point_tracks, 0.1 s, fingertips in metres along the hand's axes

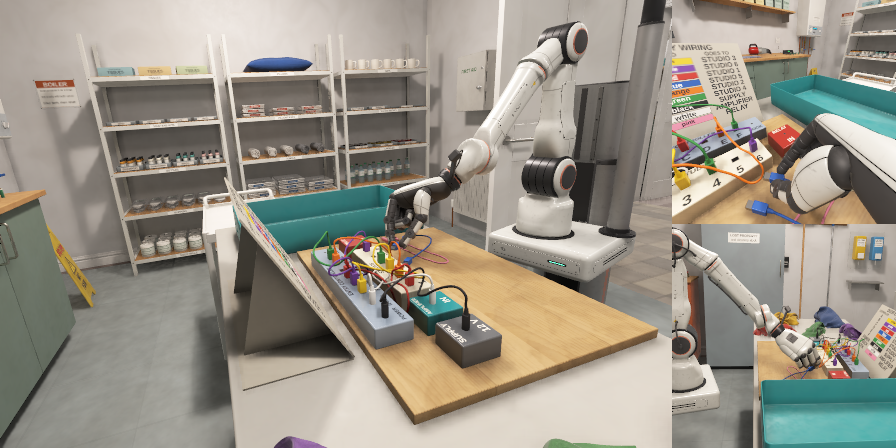R 162 41 943, -31 94 -17, -81 -16 56, 1, tips 22 51 176, 23 82 178, 9 64 89, -14 60 80, -31 59 72. Base. Camera 388, -6 -96 -29
0: (409.8, 196.1, 0.963)
1: (400.9, 239.5, 0.937)
2: (393.7, 238.0, 0.949)
3 thumb: (0.022, 0.051, 0.176)
4 index: (0.023, 0.082, 0.178)
5 middle: (0.009, 0.064, 0.089)
6 ring: (-0.014, 0.060, 0.080)
7 little: (-0.031, 0.059, 0.072)
base: (0.000, 0.000, 0.000)

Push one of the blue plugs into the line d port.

0: (409.3, 195.0, 0.963)
1: (400.4, 238.4, 0.937)
2: (393.4, 236.9, 0.948)
3 thumb: (0.022, 0.057, 0.175)
4 index: (0.023, 0.076, 0.176)
6 ring: (-0.015, 0.062, 0.079)
7 little: (-0.030, 0.059, 0.073)
